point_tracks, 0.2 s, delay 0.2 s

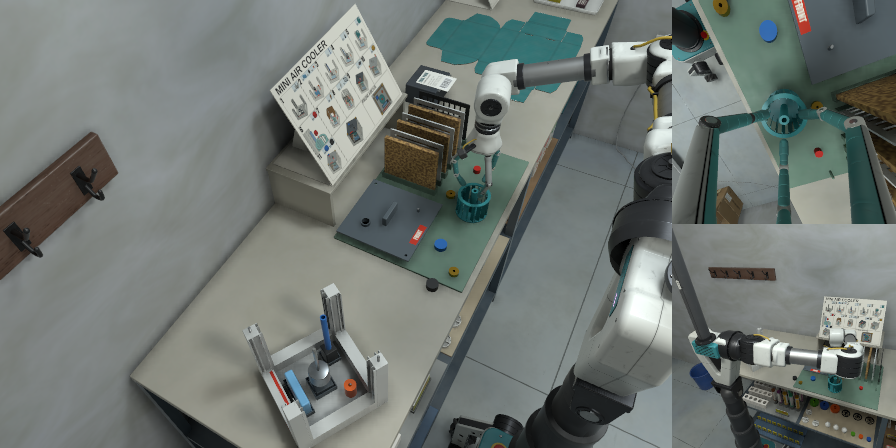R 375 -104 1469, 7 62 78, -16 -76 63, 51, tips 0 -32 200, 28 16 200, -28 16 199. Base. Camera 1217, -7 -63 -78
0: (481.3, 151.5, 1.375)
1: (479.5, 193.8, 1.446)
2: (471.1, 174.6, 1.491)
3: (0.000, -0.032, 0.200)
4: (0.028, 0.016, 0.200)
5: (-0.028, 0.016, 0.199)
base: (0.000, 0.000, 0.000)

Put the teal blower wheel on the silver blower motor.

0: (480.8, 155.6, 1.387)
1: (478.0, 195.1, 1.463)
2: (471.5, 180.4, 1.497)
3: (0.000, -0.022, 0.200)
4: (0.020, 0.011, 0.200)
5: (-0.022, 0.013, 0.199)
